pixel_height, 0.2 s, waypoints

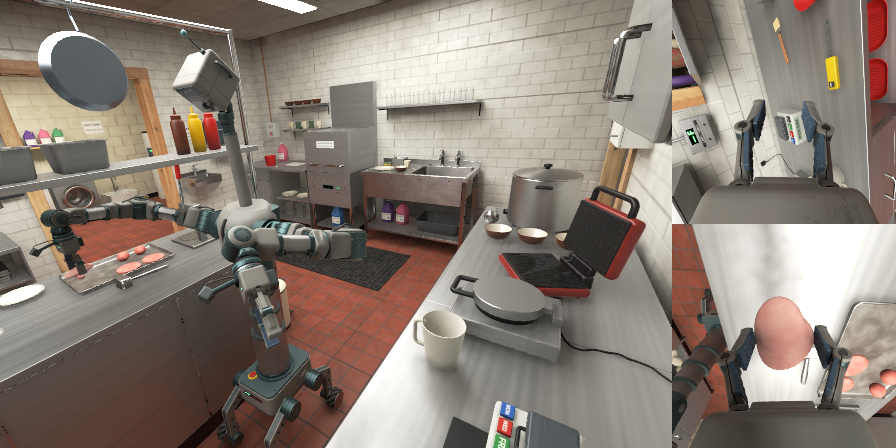R -1065 525 1056, 0 100 0, -87 0 49, 72. L -147 389 459, 40 57 -71, -28 82 50, 46. Base. Camera 716, -2 35 94, 100 7 0

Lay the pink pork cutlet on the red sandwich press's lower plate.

R077269192500500500498 L272336325500500500500 B501509518
